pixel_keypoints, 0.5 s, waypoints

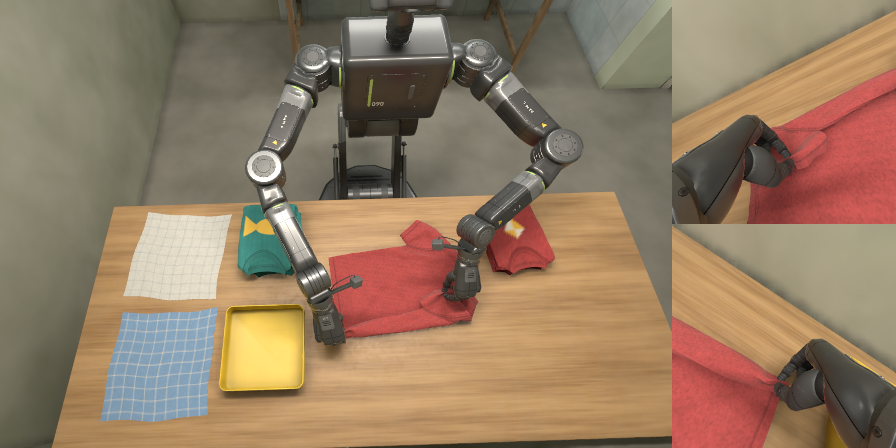R 17 303 1009, 22 39 90, 15 89 -42, 0, tips 15 39 123, 17 54 124, 7 45 63, -10 43 56, -22 41 51. L 320 200 1044, -20 45 87, -16 -89 43, 0, tips 16 -38 123, 17 -53 124, 6 -45 62, -10 -43 56, -22 -42 51. Base. Camera 1074, -1 -42 -91

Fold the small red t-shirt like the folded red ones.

R495650504504651505505666502t501510496i502490496m500499501r500500500l501500500 L628580513606594512608603512t501489496i502510496m500501501r500500500l500500500 B500500500
